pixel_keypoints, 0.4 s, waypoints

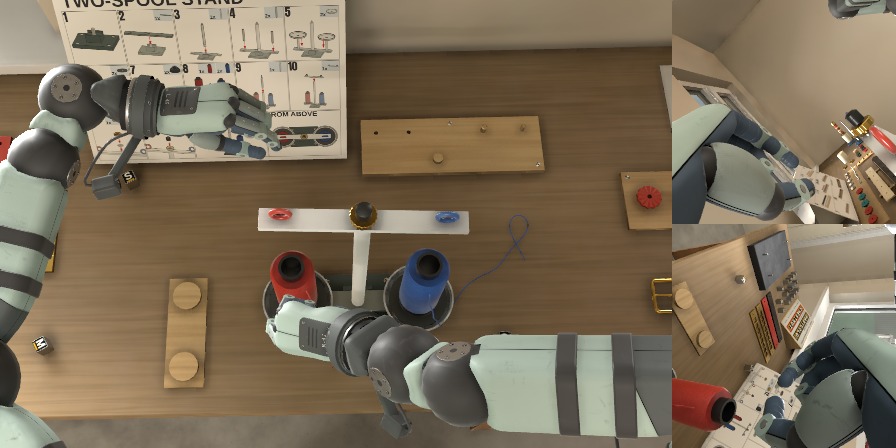R -32 106 872, 1 -18 98, -100 -2 0, 4, tips 14 27 90, 15 52 92, 5 36 62, -8 34 55. L -76 -82 826, 72 35 60, -69 27 67, 6, tips 13 -26 104, 13 -52 105, 5 -37 63, -8 -34 56. Base. Camera 1935, -1 -35 -94

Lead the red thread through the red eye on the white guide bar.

R530686656539694635517688637t500499500i500501500m500500500r500500500 L335309501420390503438376499t500500500i500500500m500500500r500500500 B500500500
